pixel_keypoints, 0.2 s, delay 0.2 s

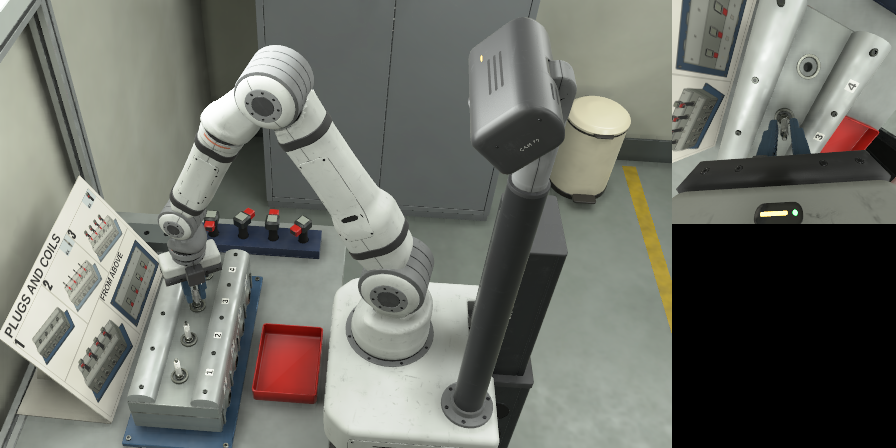R -284 141 1517, -3 70 71, 91 -28 31, 17. Base. Camera 1341, 2 -70 -71

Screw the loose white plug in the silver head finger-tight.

R353543500355606501364600499 B500500500
